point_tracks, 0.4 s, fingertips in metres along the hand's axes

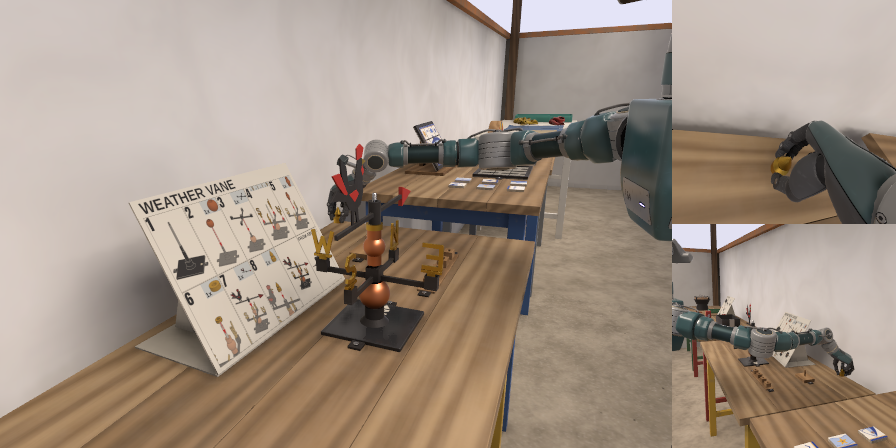R 6 -21 1405, -15 98 16, -61 -22 76, 20, tips 15 29 124, 23 63 125, 5 64 125, -10 41 57, -22 42 52. Base. Camera 429, -2 -96 -28
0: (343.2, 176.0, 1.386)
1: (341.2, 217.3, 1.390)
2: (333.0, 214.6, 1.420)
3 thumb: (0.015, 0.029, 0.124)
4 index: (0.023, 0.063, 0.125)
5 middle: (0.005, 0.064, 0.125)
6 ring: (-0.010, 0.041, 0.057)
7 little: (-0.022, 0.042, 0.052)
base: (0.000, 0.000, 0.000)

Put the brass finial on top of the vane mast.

0: (337.6, 159.9, 1.305)
1: (336.6, 203.6, 1.313)
2: (329.6, 202.4, 1.327)
3 thumb: (0.017, 0.049, 0.118)
4 index: (0.022, 0.053, 0.122)
5 middle: (0.005, 0.055, 0.121)
6 ring: (-0.010, 0.042, 0.057)
7 little: (-0.021, 0.041, 0.052)
base: (0.000, 0.000, 0.001)
